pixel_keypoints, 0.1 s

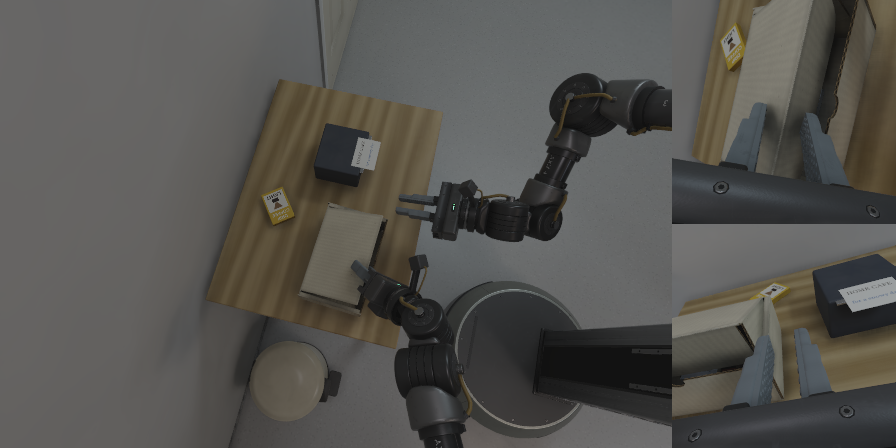R 145 -41 875, -92 -16 37, 27 -92 28, 20. L 58 95 838, -45 -37 82, 73 38 57, 31. Base. Camera 953, -2 -28 -96

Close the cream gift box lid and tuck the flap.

R623483500 L559611499537575504516560500 B500500500
